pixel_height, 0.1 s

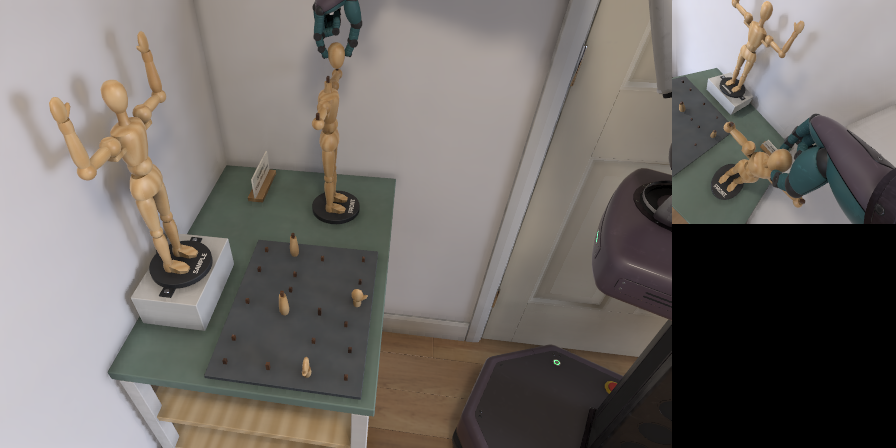R -5 340 873, 0 100 -1, -99 0 -11, 17, tips 14 24 124, 15 67 126, 7 44 67, -10 42 59, -22 40 53. Camera 745, -1 67 74, 100 1 0

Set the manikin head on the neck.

R326048405500500501485t501506499i501494498m500500500r500499501l500500500
